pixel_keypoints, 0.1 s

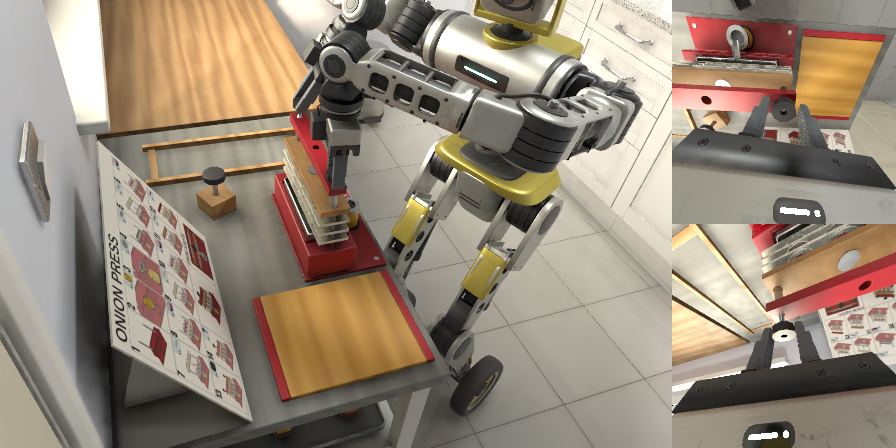R -67 -239 1073, -55 66 50, 15 67 -72, 30. L 0 -86 936, -6 74 67, 16 67 -72, 39. Base. Camera 801, 6 -74 -67

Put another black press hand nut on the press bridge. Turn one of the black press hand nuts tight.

R499243503464310501466328505 L504331500511438503488408497 B500500500
